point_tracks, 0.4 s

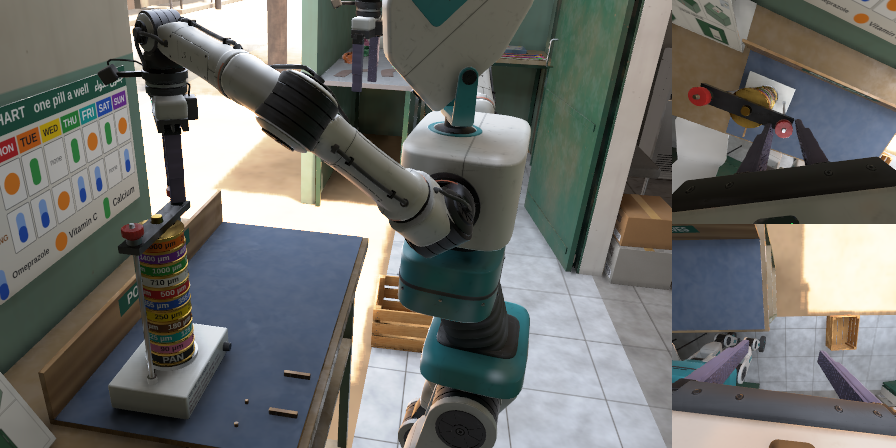R 77 -378 1539, -3 90 43, 33 -40 86, 128. L -273 -59 988, -3 90 43, -34 -41 85, 42. Base. Camera 1596, 3 -90 -43
0: (366.2, 33.9, 1.488)
1: (355.3, 86.3, 1.476)
2: (371.6, 76.0, 1.603)
10: (168.6, 119.5, 0.937)
11: (173.2, 182.0, 1.015)
12: (177.1, 195.0, 0.962)
base: (0.000, 0.000, 0.000)

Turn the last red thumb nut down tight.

0: (366.2, 34.0, 1.488)
1: (355.3, 86.4, 1.476)
2: (371.5, 76.1, 1.603)
10: (168.7, 119.8, 0.938)
11: (159.2, 186.2, 0.997)
12: (191.4, 191.1, 0.981)
